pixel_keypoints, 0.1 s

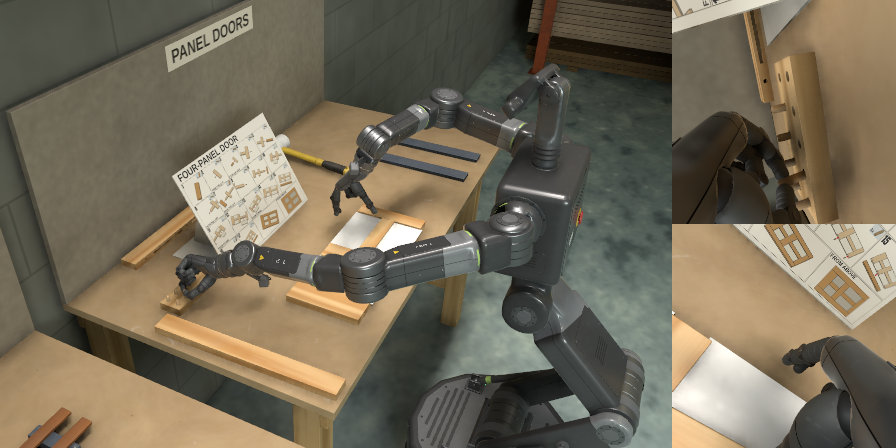R 54 -39 1849, 26 86 43, -86 0 51, 96, tips 15 -12 123, 24 106 124, 6 106 125, -10 40 66, -21 39 59. L -382 171 1618, -72 70 -1, 49 49 -72, 0, tips 17 -35 106, 19 -54 108, 6 -44 69, -9 -40 62, -21 -39 55. Base. Camera 1100, 1 -82 -57

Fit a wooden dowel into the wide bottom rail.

R507421500t500500500i500500499m500500500r500500500l500500500 L379542494t500496499i500504498m500500497r500500497l500500498 B500500500
